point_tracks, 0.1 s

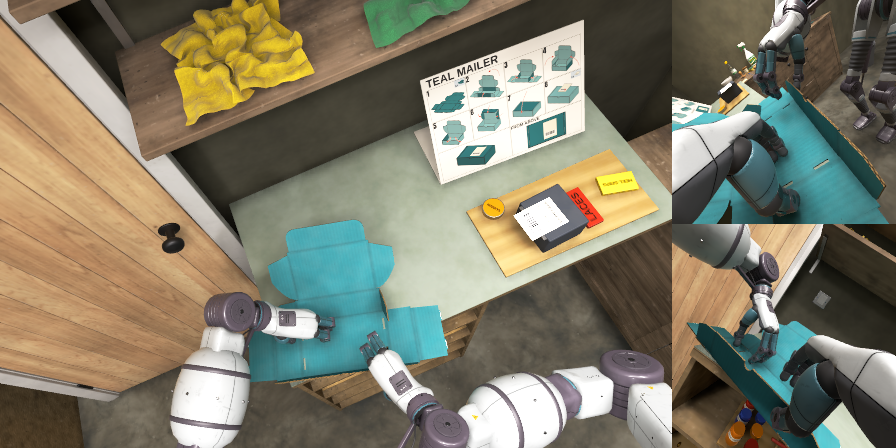R 98 313 1106, -8 5 100, -51 -86 0, 47, tips 22 28 153, 30 96 155, 6 96 154. L -71 274 1197, 15 41 90, -98 16 9, 58, tips 22 -19 153, 30 -97 155, 6 -98 154. Base. Camera 1200, -15 -42 -90
0: (388.8, 376.0, 0.987)
1: (386.4, 374.7, 1.106)
2: (371.0, 349.1, 1.106)
3: (0.022, 0.028, 0.153)
4: (0.030, 0.096, 0.155)
5: (0.006, 0.096, 0.154)
10: (295.0, 324.4, 1.089)
11: (290.3, 337.7, 1.201)
12: (321.7, 333.3, 1.193)
13: (0.022, -0.019, 0.153)
14: (0.030, -0.097, 0.155)
15: (0.006, -0.098, 0.154)
base: (0.000, 0.000, 0.000)

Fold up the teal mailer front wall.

0: (401.7, 377.0, 0.991)
1: (398.7, 378.7, 1.109)
2: (379.9, 352.8, 1.111)
3: (0.021, 0.022, 0.154)
10: (296.1, 326.5, 1.104)
11: (294.8, 339.1, 1.215)
12: (319.9, 335.6, 1.208)
13: (0.022, -0.024, 0.154)
15: (0.006, -0.097, 0.155)
